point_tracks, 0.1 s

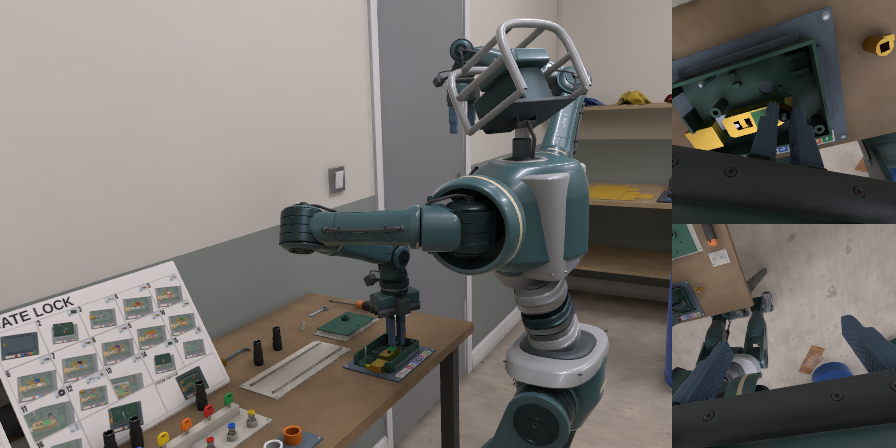R 357 -271 1618, 5 98 21, 58 -20 79, 110. L 143 276 1366, 6 98 21, 90 -14 40, 13. Base. Camera 595, -5 -98 -21
0: (461.5, 82.9, 1.593)
1: (452.2, 128.4, 1.566)
2: (470.9, 125.2, 1.669)
10: (393.5, 291.1, 1.341)
11: (401.1, 337.7, 1.372)
12: (389.3, 340.7, 1.359)
base: (0.000, 0.000, 0.000)

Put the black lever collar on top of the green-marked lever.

10: (393.4, 291.0, 1.341)
11: (403.8, 336.9, 1.375)
12: (386.4, 341.3, 1.356)
